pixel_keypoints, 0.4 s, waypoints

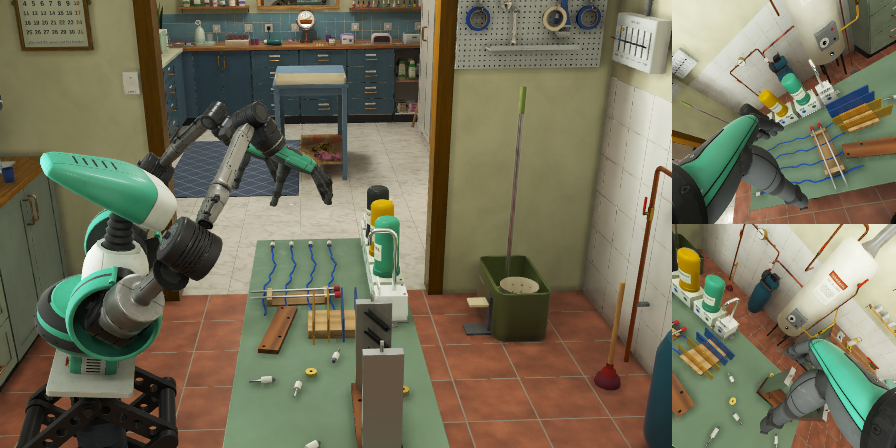R -81 -56 1590, 1 93 37, 97 -9 21, 96, tips 15 -12 123, 21 106 124, 4 106 125, -13 107 122, -28 104 102. L -219 -113 1970, 1 93 37, -97 9 -21, 96, tips 15 12 123, 21 -106 124, 4 -106 125, -13 -107 122, -28 -104 102. Base. Camera 984, -1 -93 -37

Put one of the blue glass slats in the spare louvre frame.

R462385500 L419376500 B490414500
